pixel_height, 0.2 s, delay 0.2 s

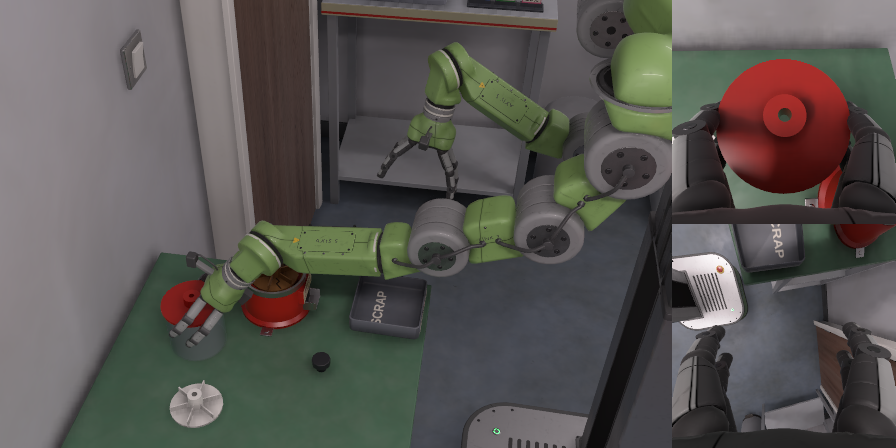R 159 1018 1336, -20 97 -11, -93 -16 33, 126, tips 18 -74 147, 18 74 147, -18 74 147, -18 -74 147. L -280 1135 1076, -60 79 15, 23 -1 97, 117, tips 18 70 147, 18 -63 147, -18 -60 147, -18 58 147. Base. Camera 1212, -1 65 76, 100 1 0

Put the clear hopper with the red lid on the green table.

R417179194 L195312074500500500505t500503500i500497501m500497500r500503500 B500500500
